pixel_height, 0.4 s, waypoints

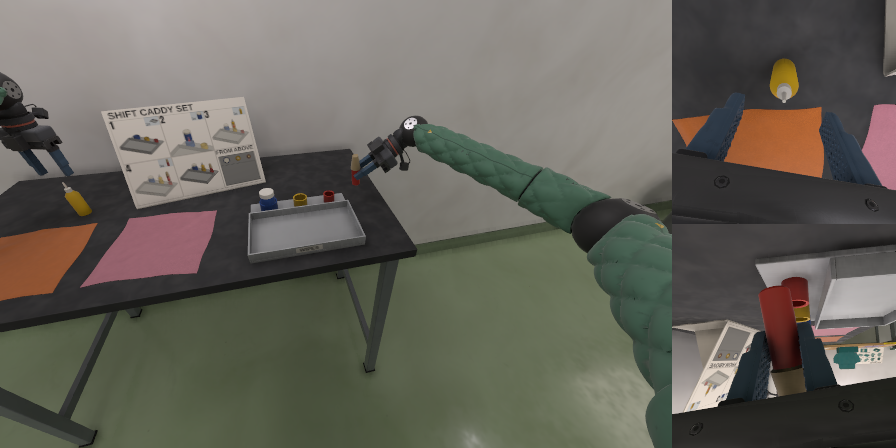R 68 411 757, -79 60 -12, 25 14 -96, 25. L -796 360 670, 0 100 0, 100 0 -4, 66. Base. Camera 510, 0 64 77, 100 0 0

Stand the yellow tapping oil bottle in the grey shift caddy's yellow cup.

R355170103483516510495 L053170150500500500500 B500500500
